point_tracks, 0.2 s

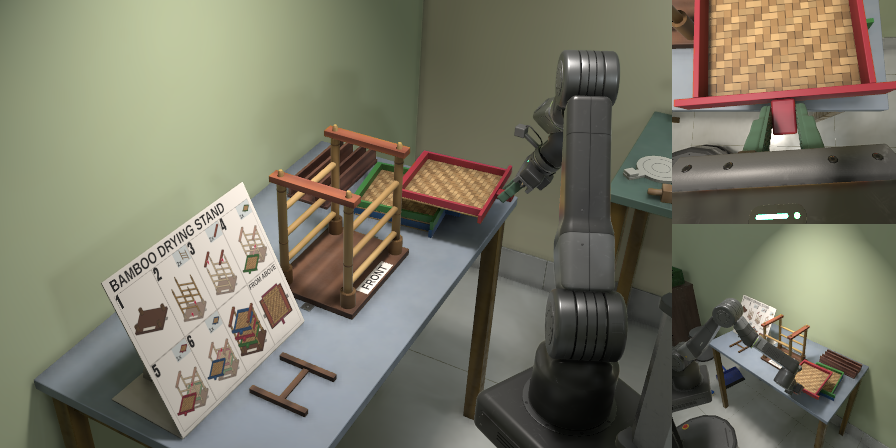R 399 -73 2062, -52 52 68, 44 -52 74, 26. Base. Camera 1253, -1 -82 -57
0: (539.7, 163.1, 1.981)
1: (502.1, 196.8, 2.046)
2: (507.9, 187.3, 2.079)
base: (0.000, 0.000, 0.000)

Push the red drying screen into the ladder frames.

0: (556.4, 170.6, 1.937)
1: (518.8, 201.1, 2.012)
2: (521.4, 196.8, 2.027)
